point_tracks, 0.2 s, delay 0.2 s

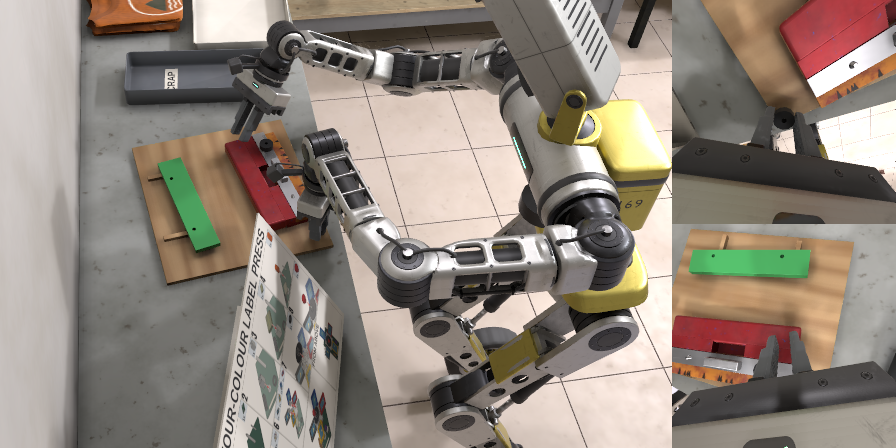R -191 -185 1767, -45 81 38, -67 -59 45, 17. L -32 6 1650, -5 64 77, 37 -70 61, 27. Base. Camera 1314, 5 -64 -77
0: (265.6, 79.2, 1.721)
1: (246.1, 136.1, 1.758)
2: (234.6, 126.1, 1.775)
10: (320.4, 183.1, 1.558)
11: (322.7, 217.6, 1.664)
12: (313.2, 235.0, 1.636)
base: (0.000, 0.000, 0.000)

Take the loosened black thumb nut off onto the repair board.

0: (265.3, 80.6, 1.678)
1: (255.8, 137.4, 1.742)
2: (246.8, 119.7, 1.774)
10: (320.1, 191.1, 1.575)
11: (322.6, 226.9, 1.678)
12: (312.7, 240.4, 1.656)
